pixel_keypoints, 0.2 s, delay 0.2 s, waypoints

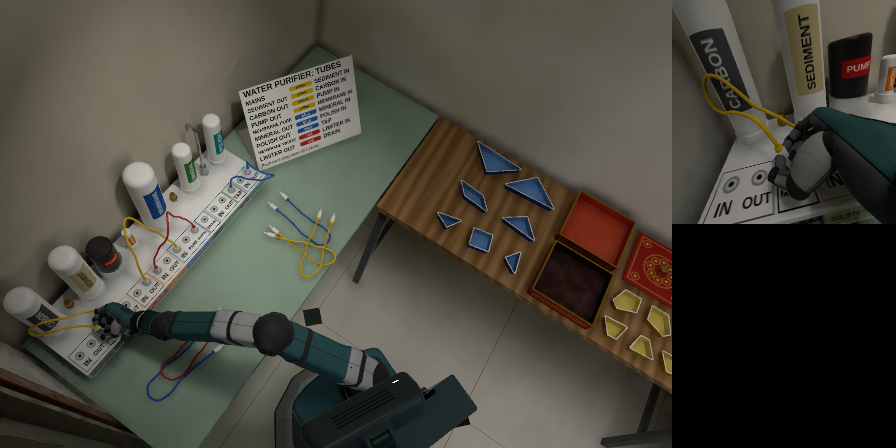R -680 300 1466, -78 58 26, -50 -81 31, 0, tips 19 33 106, 19 56 110, 5 32 85. Base. Camera 1580, 11 -45 -89

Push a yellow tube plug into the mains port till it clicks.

R291623504264661504261652504t500513492i504481486m500501500 B500500500
